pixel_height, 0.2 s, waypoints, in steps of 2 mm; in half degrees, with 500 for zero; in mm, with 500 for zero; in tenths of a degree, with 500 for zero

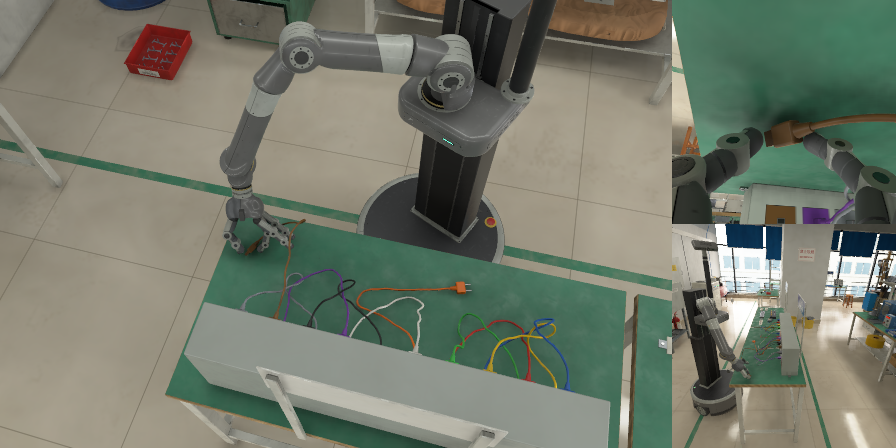R -345 1662 862, 2 84 -54, 100 0 3, 39, tips 0 -33 176, 30 125 157, 0 29 178, -30 125 157. Base. Camera 2471, -4 87 49, 100 5 0

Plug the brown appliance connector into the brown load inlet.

R247244407500500500499t500501500i500500500m500500500r500500500 B500500500
